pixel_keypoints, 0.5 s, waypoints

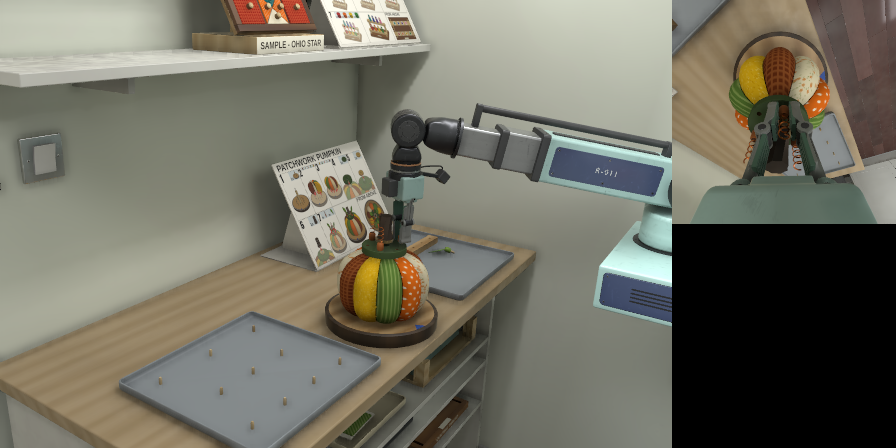R 140 22 1394, -2 95 32, 45 29 -84, 13. Base. Camera 661, 2 -95 -32

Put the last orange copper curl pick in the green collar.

R567436501558512505570522496 B500500500
